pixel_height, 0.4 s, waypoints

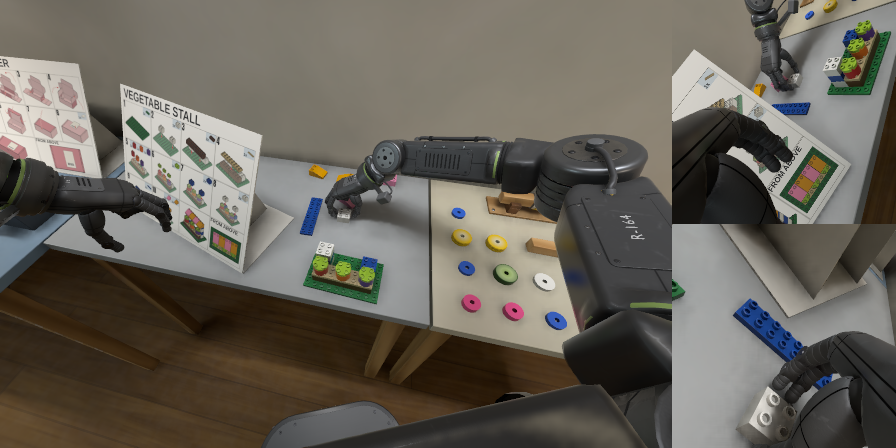R 22 501 457, 0 100 0, -98 0 20, 42, tips 13 12 105, 20 68 106, 5 66 105, -8 34 55, -18 33 50. L -298 321 246, 0 100 0, -77 0 -64, 54, tips 12 -6 104, 20 -73 105, 6 -73 105, -8 -34 55, -18 -33 50. Base. Head -10 50. Camera 522, 0 77 64, 100 0 0

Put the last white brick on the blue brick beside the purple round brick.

R343212018500500500486t500506500i500491500m500492500r500500500l500500500 L140234202500500500501t500500500i500500500m500500500r500500500l500500500 B500500500
